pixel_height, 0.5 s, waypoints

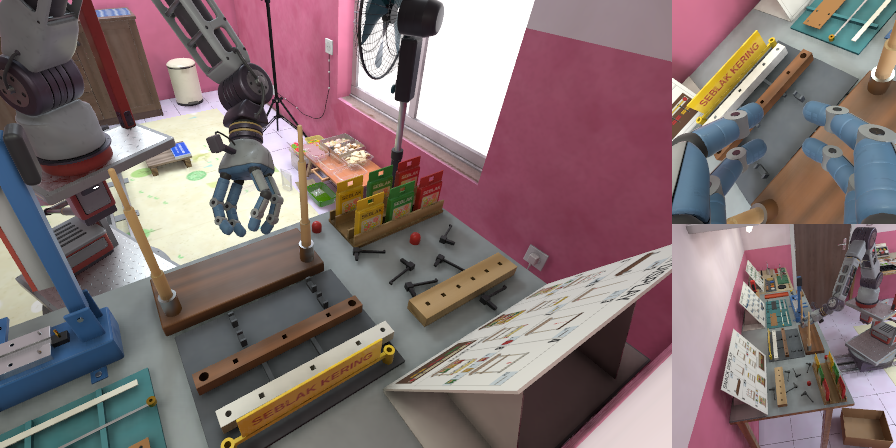R -149 405 480, 6 65 -76, -92 33 21, 33, tips 18 -25 147, 18 24 147, -18 24 146, -18 -25 146. Base. Camera 572, 1 64 77, 100 -1 0

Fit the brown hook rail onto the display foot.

R254279127552537487499t500500500i500499500m500501500r500500500 B500500500
